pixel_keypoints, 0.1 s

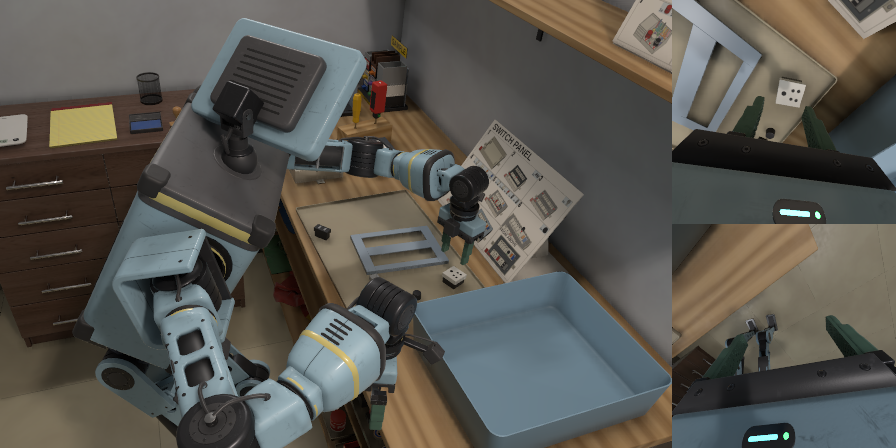R 69 293 1020, -4 81 59, -5 59 -81, 110. L 303 74 1499, -4 81 59, 63 48 -61, 54. Base. Camera 1027, 4 -81 -59

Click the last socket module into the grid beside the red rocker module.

R544680500 L626502505629569505607547505 B500500500
